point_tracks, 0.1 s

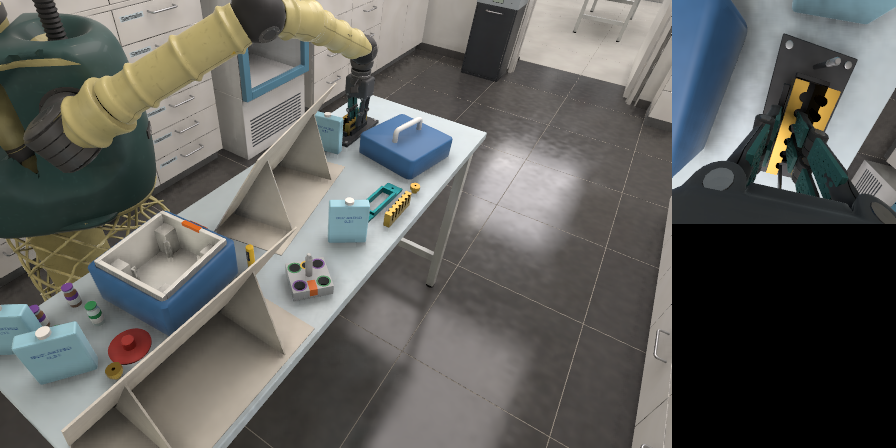R 71 -359 1482, -5 74 67, -83 -41 39, 19. Base. Camera 1589, 4 -74 -67
0: (359.0, 83.3, 1.402)
1: (360.7, 118.9, 1.474)
2: (351.1, 115.4, 1.489)
base: (0.000, 0.000, 0.000)

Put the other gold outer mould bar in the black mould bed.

0: (358.8, 83.1, 1.401)
1: (361.9, 119.2, 1.472)
2: (349.7, 114.8, 1.491)
